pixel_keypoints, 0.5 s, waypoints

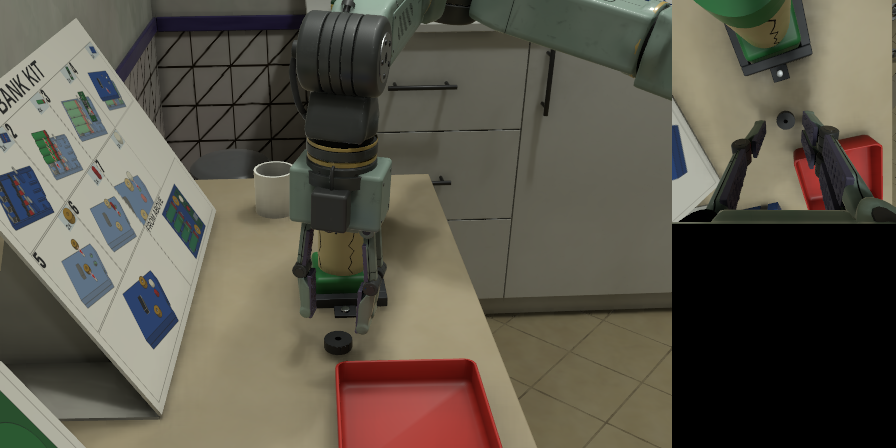R 1 76 782, -3 89 45, 97 13 -20, 45. Camera 474, -1 -89 -45

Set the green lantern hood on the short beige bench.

R515369492471522505532562477
